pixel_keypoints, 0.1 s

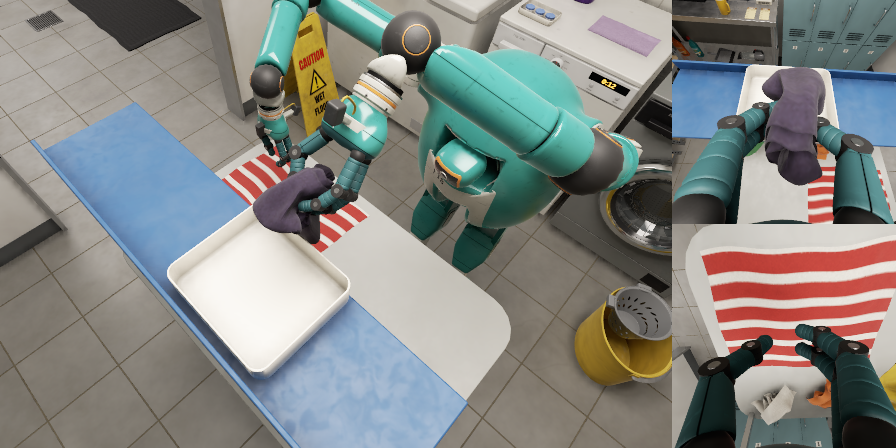R -157 -181 1117, -3 55 83, 71 60 -37, 24, tips 0 -21 145, 12 20 147, -12 20 147. L -38 -32 568, -55 80 23, -72 -59 37, 16, tips 0 25 145, 12 -6 147, -12 -11 146. Base. Camera 1809, 2 -55 -83

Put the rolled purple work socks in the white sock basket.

R436346500434389502447404499t500500500i500500500m500500500 L519354497463460492475474502t500491497i500508497m500506498 B500500500
